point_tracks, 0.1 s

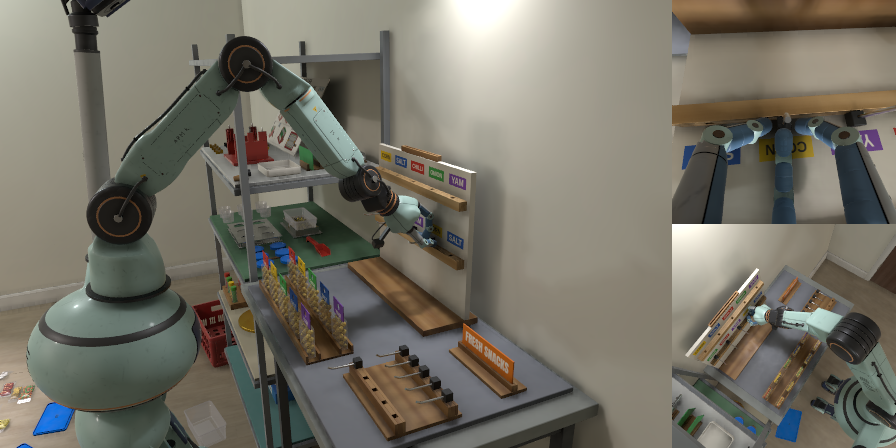R 232 27 1259, 71 46 53, -5 -71 70, 21, tips 0 -24 147, 20 12 147, 8 -5 130. Base. Camera 636, -4 -95 -31
0: (397.5, 210.8, 1.196)
1: (430.4, 240.1, 1.245)
2: (427.4, 227.9, 1.274)
3: (0.000, -0.024, 0.147)
4: (0.020, 0.012, 0.147)
5: (0.008, -0.005, 0.130)
base: (0.000, 0.000, 0.000)

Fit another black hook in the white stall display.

0: (394.8, 207.6, 1.191)
1: (427.9, 237.1, 1.240)
2: (424.9, 224.9, 1.269)
3: (0.000, -0.025, 0.147)
4: (0.019, 0.011, 0.147)
